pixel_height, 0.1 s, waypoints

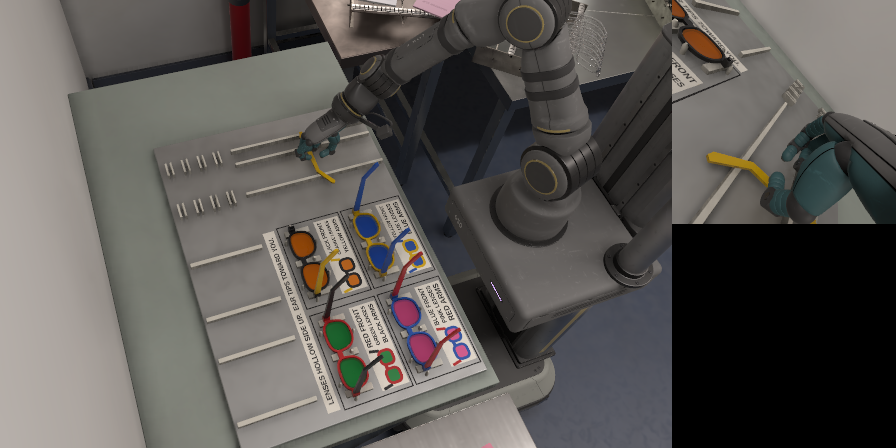R 47 1042 792, -8 100 -3, -93 -9 -36, 7, tips 15 25 90, 15 54 91, 5 37 63. Base. Camera 1088, 7 85 52, 100 -9 0

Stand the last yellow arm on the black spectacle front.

R313164022500500500499t499499500i500499500m500499500 B500500500
